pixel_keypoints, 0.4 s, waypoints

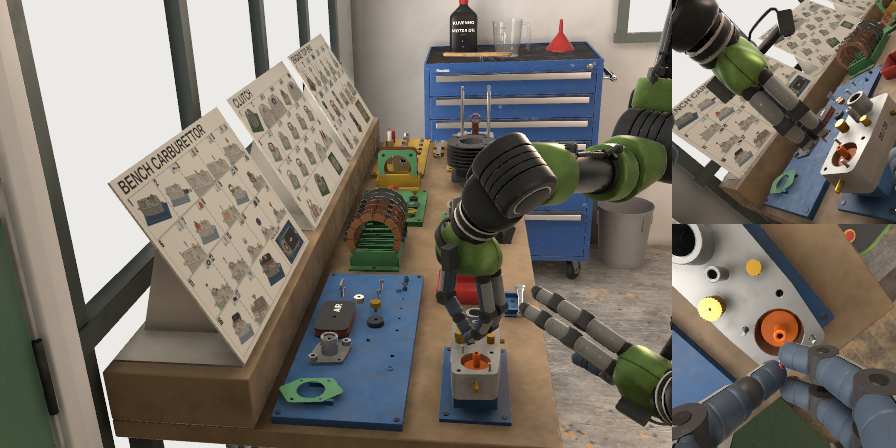R 179 139 961, 11 93 35, 69 19 -70, 0, tips 0 -7 145, 12 6 147, -12 4 146. L 261 127 841, -57 -33 75, 55 53 65, 126, tips 0 75 145, 12 -74 147, -12 -74 147. Base. Camera 608, -6 -93 -37

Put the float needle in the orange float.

R633542510630661509643669510t500503499i500496498m500500501 L815738500744701500700618501 B500499500
